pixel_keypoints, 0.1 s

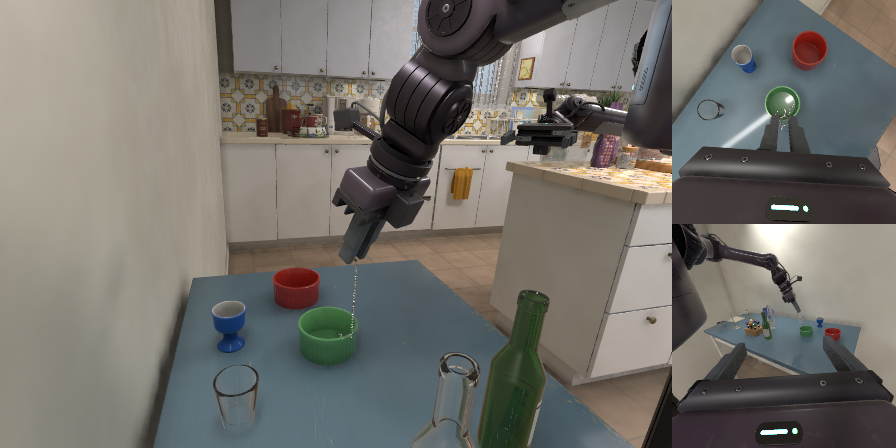R 432 -181 798, -63 33 -70, -77 -18 61, 110. L 24 35 481, -33 76 56, 71 -19 68, 14. Camera 354, 3 -95 -31

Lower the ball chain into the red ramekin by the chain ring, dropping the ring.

R708363500729377500664374500 L556415495526526493510534499
